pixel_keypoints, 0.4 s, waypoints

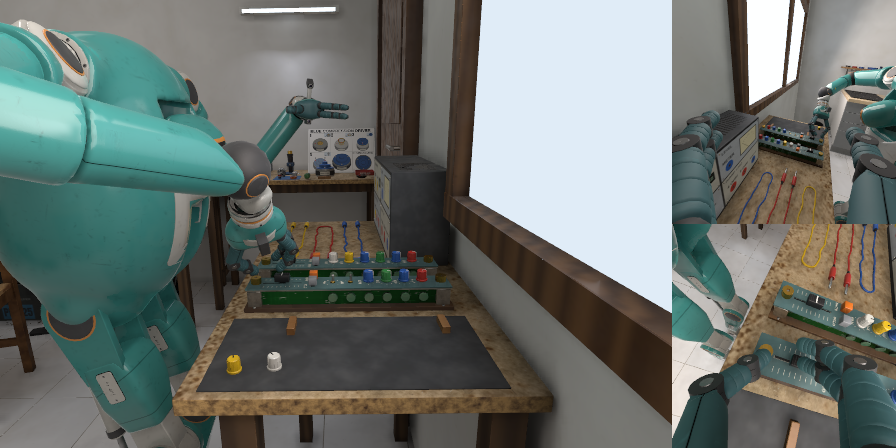R -120 69 691, -2 58 82, 91 -32 24, 26, tips 0 -22 146, 12 21 146, -12 21 147. L -48 -297 1062, 28 30 -91, -96 4 -28, 126, tips 0 75 145, 12 -74 147, -12 -74 147. Base. Camera 314, -2 -97 -25

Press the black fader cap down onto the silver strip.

R419508504415574503444559504t500500500i500499500m500500500 L471328500
